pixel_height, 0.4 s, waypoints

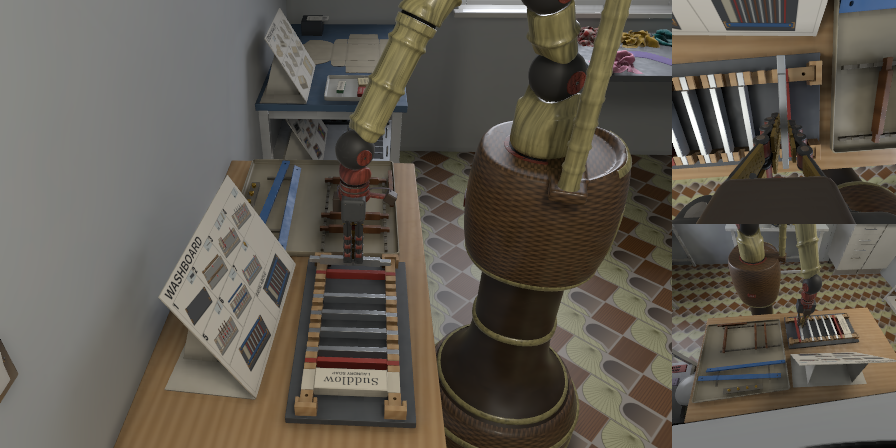R 32 840 1041, 0 100 1, 9 -1 100, 11. Base. Camera 950, -1 59 81, 100 1 0

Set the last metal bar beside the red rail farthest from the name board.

R358268082499496499489 B500500500
